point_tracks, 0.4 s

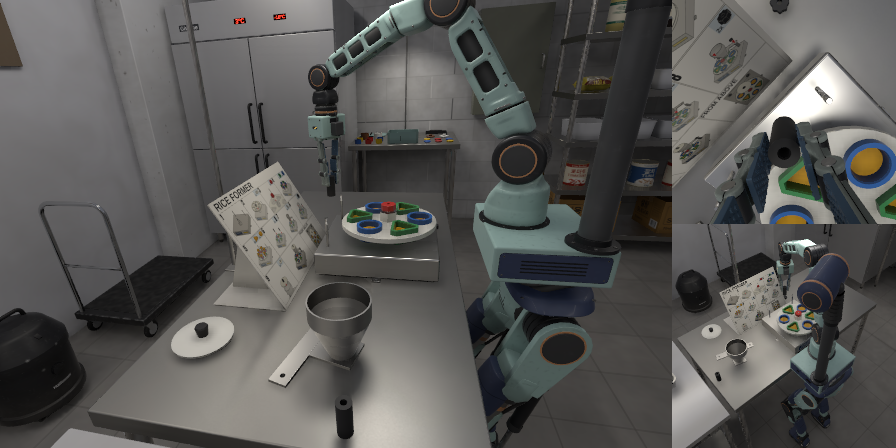R -18 -140 1062, 5 93 37, 69 -31 66, 26. Base. Camera 502, -6 -92 -38
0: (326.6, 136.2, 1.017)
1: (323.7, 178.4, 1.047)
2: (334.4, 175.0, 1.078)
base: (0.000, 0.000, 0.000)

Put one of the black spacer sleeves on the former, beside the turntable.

0: (329.0, 134.6, 1.047)
1: (329.1, 174.7, 1.086)
2: (333.6, 173.2, 1.100)
